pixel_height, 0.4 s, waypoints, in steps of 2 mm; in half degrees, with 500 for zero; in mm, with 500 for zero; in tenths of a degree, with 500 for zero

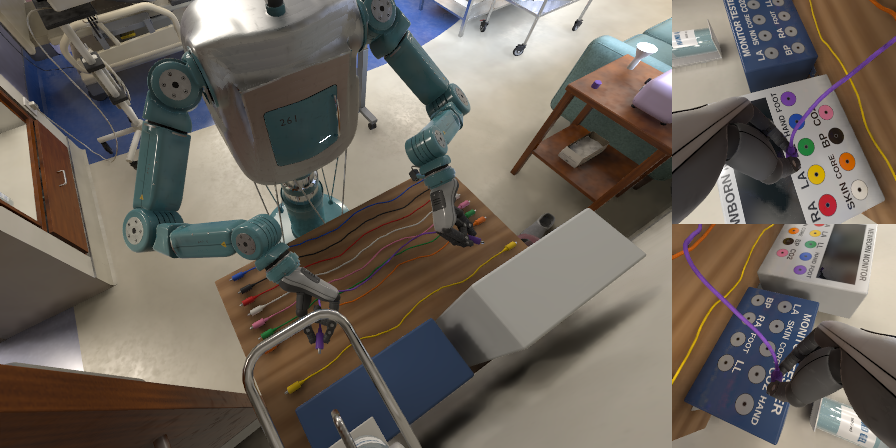R -49 611 113, 2 57 -82, 100 0 2, 3, tips 15 33 124, 16 58 126, 7 45 63. L 277 615 321, 76 57 -31, 38 0 92, 2, tips 15 -34 124, 16 -59 125, 7 -45 63. Base. Camera 1582, -3 86 51, 100 3 0

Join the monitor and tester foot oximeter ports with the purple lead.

R342332473500457500497t501508498i501491497 L450259480500542500498t502485495i502514495m500500500 B500500500
